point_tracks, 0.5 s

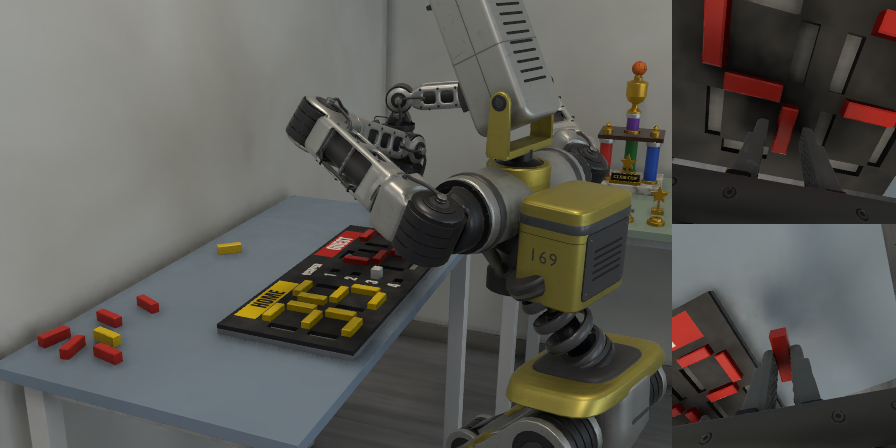R 146 -85 1816, 1 95 31, 59 -26 77, 15. L 140 47 1615, 0 95 31, 40 -28 87, 33. Base. Camera 592, 0 -95 -31
0: (398.5, 135.7, 1.779)
1: (393.5, 188.1, 1.803)
2: (401.4, 184.8, 1.830)
10: (404.4, 189.8, 1.577)
11: (406.8, 241.7, 1.638)
12: (398.4, 249.6, 1.592)
base: (0.000, 0.000, 0.000)

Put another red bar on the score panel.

0: (398.5, 135.7, 1.779)
1: (395.2, 187.3, 1.809)
2: (399.8, 185.4, 1.824)
10: (370.8, 174.2, 1.536)
11: (375.0, 228.0, 1.597)
12: (364.2, 235.6, 1.552)
